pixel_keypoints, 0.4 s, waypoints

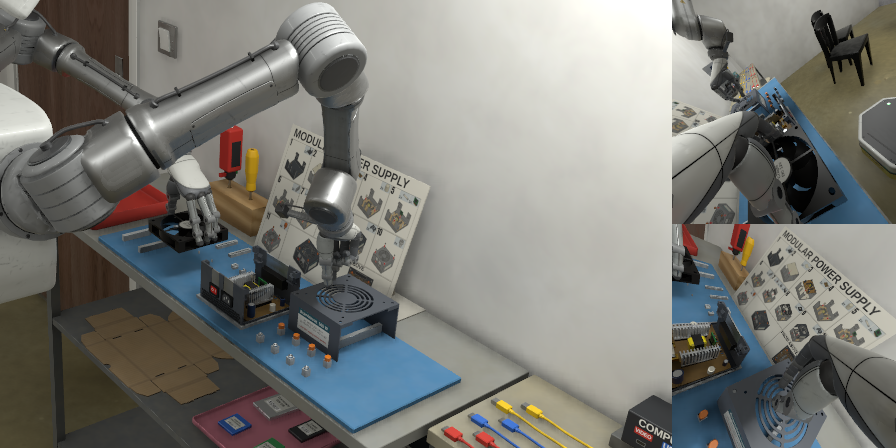R -9 100 1727, -9 91 41, 31 -36 88, 5, tips 16 35 134, 17 65 135, 7 47 80, -11 44 71. L -315 8 1911, -9 91 40, -66 -36 66, 104, tips 8 18 129, 25 -118 133, 6 -115 133, -11 -115 131. Base. Camera 922, 9 -91 -41

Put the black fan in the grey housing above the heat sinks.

R500491500491582499497572501t500500500i500499500m500500500r500500499 L364406477346472478380504477t500483504i499509502m500502500r500504501 B500500500
